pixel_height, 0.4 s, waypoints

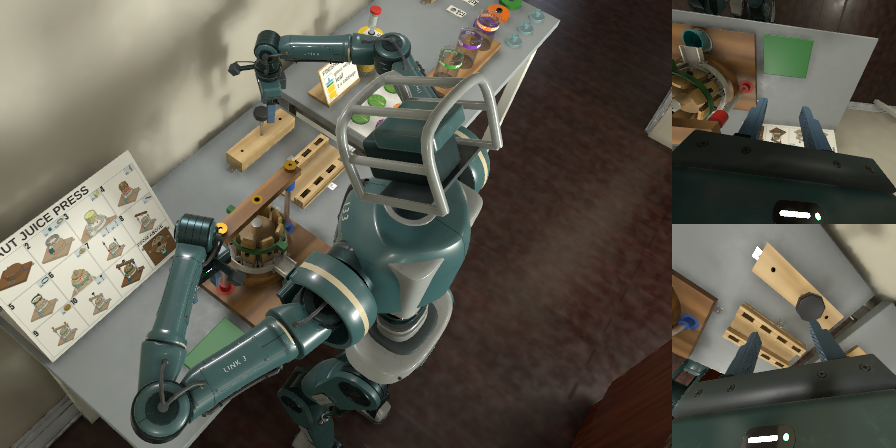R -54 1197 1183, 1 100 0, -26 0 97, 68. L -147 1110 583, -1 100 1, -69 0 -73, 46. Base. Camera 1395, 9 82 56, 99 -11 0

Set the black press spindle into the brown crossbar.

R263104169500469501500 L203288285 B500500500
